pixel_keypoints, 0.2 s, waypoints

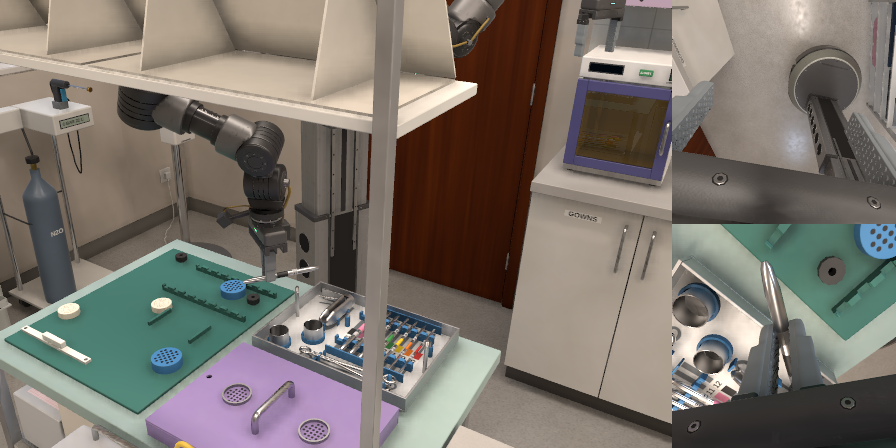R -141 104 1281, -2 90 43, -41 -40 82, 11. L 627 -424 1482, -1 90 43, -83 23 -51, 110. Base. Camera 760, 1 -90 -43

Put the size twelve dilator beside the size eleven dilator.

R457504479461585484456579476 L766160501739242501772235501 B500500500
